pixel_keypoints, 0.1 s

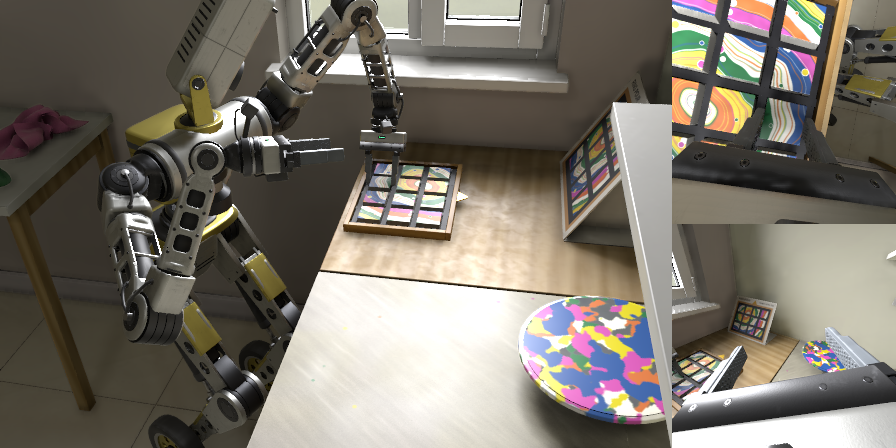R -11 -128 1218, 98 -10 18, 19 25 -95, 110. L 114 -113 1791, -5 99 15, -97 -8 22, 53. Base. Camera 946, -6 -83 -56

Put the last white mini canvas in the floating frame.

R424396500 L546362501531432500556435501 B500500500
